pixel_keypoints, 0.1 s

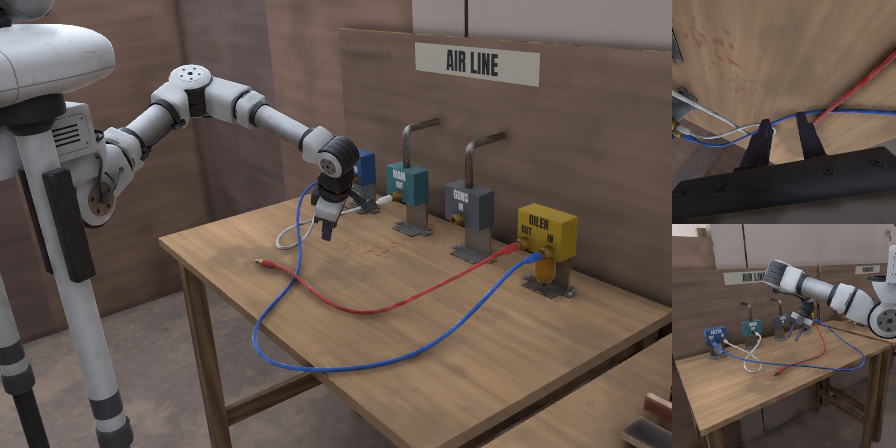R -14 10 1478, -8 63 77, -31 72 -62, 31. Camera 680, -8 -92 -37

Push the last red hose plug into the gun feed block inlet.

R478451528472499522461517520
